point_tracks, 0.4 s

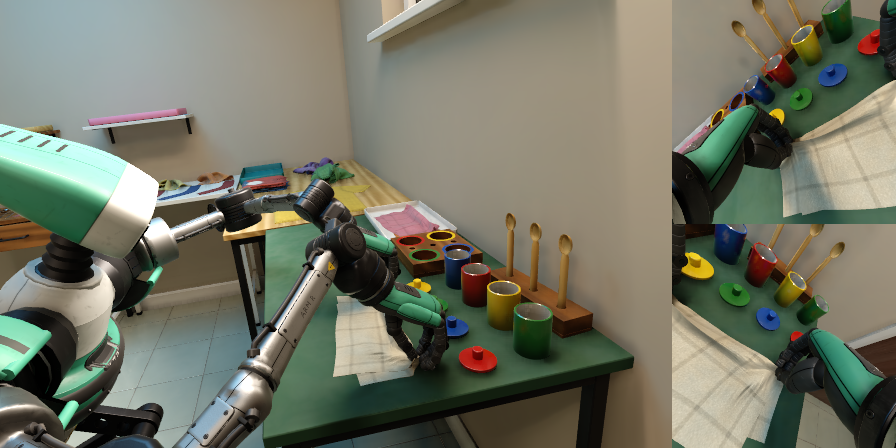R 120 195 603, 11 94 32, 98 -15 12, 0, tips 17 43 122, 21 57 125, 4 56 125, -13 52 121, -28 54 110. L 88 128 785, 12 94 31, -98 16 -11, 0, tips 16 -43 123, 22 -55 125, 4 -53 124, -13 -51 122, -28 -52 109. Base. Camera 1189, -11 -94 -31
0: (410.5, 280.8, 0.564)
1: (407.9, 353.2, 0.601)
2: (420.5, 350.6, 0.604)
3: (0.017, 0.043, 0.122)
4: (0.021, 0.057, 0.125)
5: (0.004, 0.056, 0.125)
6: (-0.013, 0.052, 0.121)
7: (-0.028, 0.054, 0.110)
10: (374.0, 230.9, 0.748)
11: (374.6, 288.8, 0.784)
12: (384.4, 287.0, 0.786)
13: (0.016, -0.043, 0.123)
14: (0.022, -0.055, 0.125)
15: (0.004, -0.053, 0.124)
16: (-0.013, -0.051, 0.122)
17: (-0.028, -0.052, 0.109)
base: (0.000, 0.000, 0.000)

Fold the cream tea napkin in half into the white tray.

0: (409.9, 282.5, 0.565)
1: (407.4, 354.7, 0.602)
2: (420.1, 352.1, 0.605)
3: (0.015, 0.041, 0.122)
4: (0.021, 0.056, 0.124)
5: (0.004, 0.058, 0.124)
6: (-0.013, 0.058, 0.121)
7: (-0.028, 0.060, 0.110)
10: (374.1, 230.9, 0.748)
11: (374.8, 288.8, 0.784)
12: (384.6, 286.9, 0.787)
13: (0.017, -0.056, 0.117)
14: (0.020, -0.045, 0.121)
15: (0.004, -0.051, 0.123)
17: (-0.028, -0.053, 0.109)
